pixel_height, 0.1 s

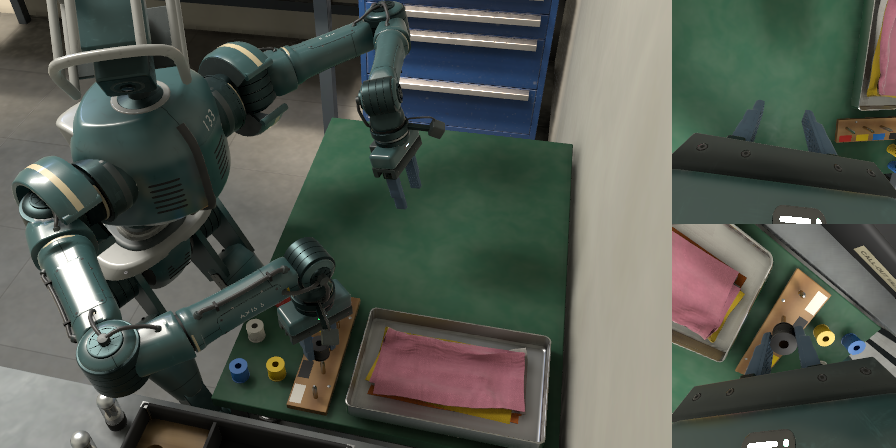R -83 995 714, 0 100 0, -85 0 -53, 31. L 85 923 1010, 23 96 -13, -48 -1 -88, 54. Base. Camera 1076, -4 70 71, 100 6 0

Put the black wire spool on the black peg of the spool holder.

R320350073500500500497 B500500500
